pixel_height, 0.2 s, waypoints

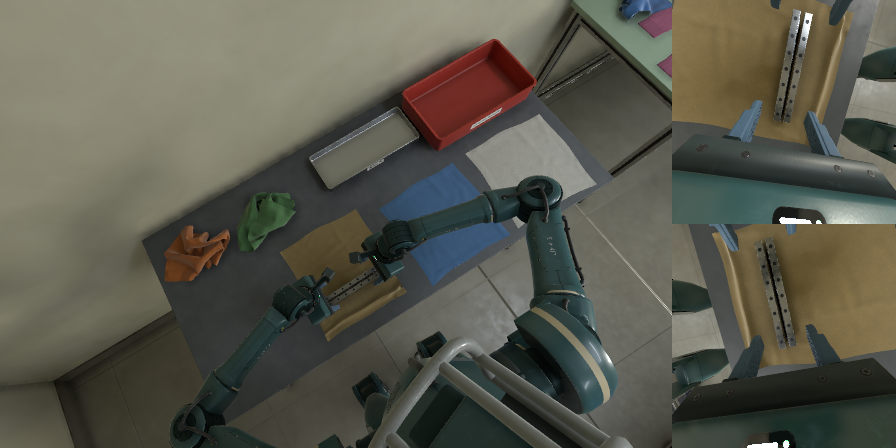R 2 1058 201, -30 94 -18, -52 0 86, 60. L -113 1059 132, 30 94 18, 51 0 -86, 60. Base. Camera 1133, -8 95 30, 100 9 0

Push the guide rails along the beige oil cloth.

R370270072500500500497 L328296071500500500496 B500500500
